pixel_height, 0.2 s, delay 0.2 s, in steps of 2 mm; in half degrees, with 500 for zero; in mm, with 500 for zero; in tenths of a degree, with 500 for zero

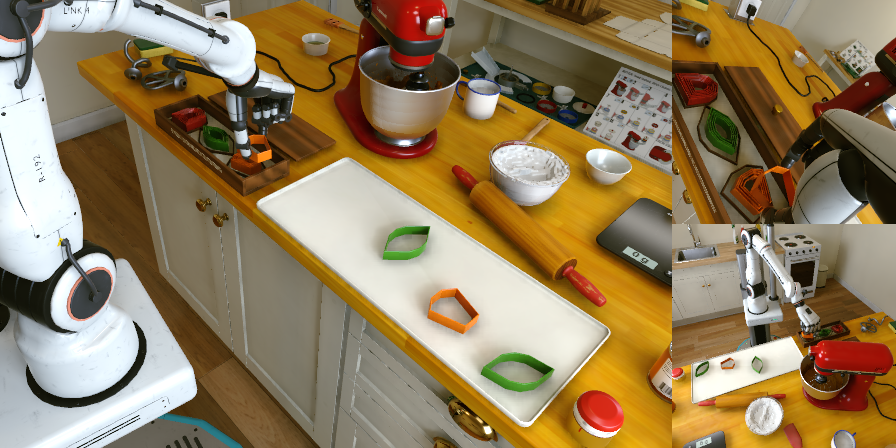R -131 655 983, 2 100 -2, 31 1 95, 37, tips 21 27 176, 21 107 178, 9 63 92, -14 59 82, -31 59 74. Base. Camera 1649, 4 67 74, 100 -6 0

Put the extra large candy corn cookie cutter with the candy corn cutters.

R243140491501486503485t500506499i500494499m500499500r500500500l501500500 B500500500
